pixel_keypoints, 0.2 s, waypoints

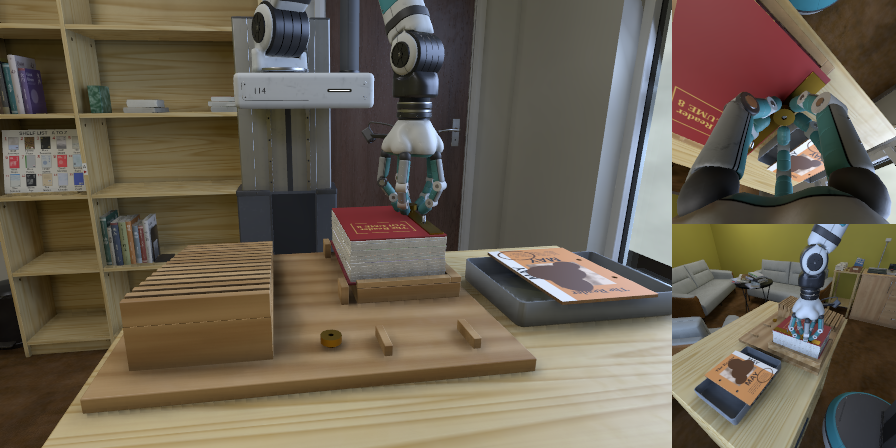R 134 -37 789, 0 96 27, 100 3 -10, 29, tips 0 -19 148, 21 -3 147, 12 16 147, -17 22 146, -25 -9 147. Base. Camera 303, -1 -96 -26

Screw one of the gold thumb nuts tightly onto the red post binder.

R575370500561469507584472494t500500499i493499500m499500500r500499500l501501499 B500500500
